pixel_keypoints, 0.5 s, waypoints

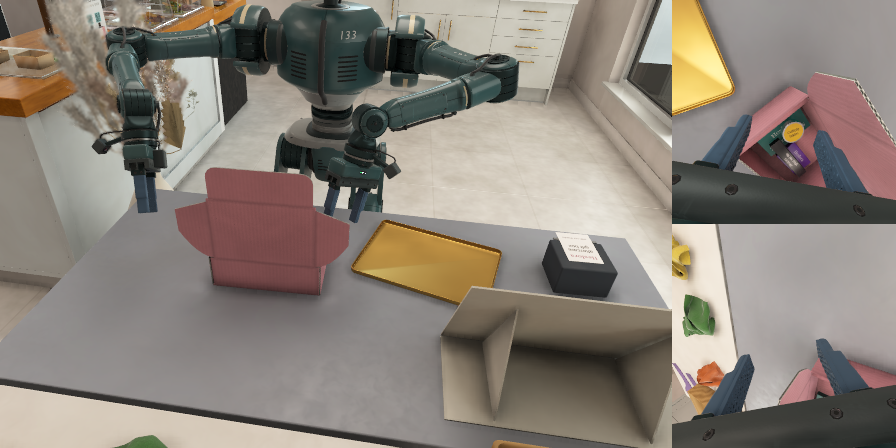R -386 -35 969, 9 99 5, -17 -4 98, 68. L 12 -16 1010, -27 92 30, -74 0 -67, 68. Base. Camera 720, 3 -83 -56

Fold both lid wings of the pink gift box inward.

R307392486300478471318482481 L540408477513492444532493472 B500500500
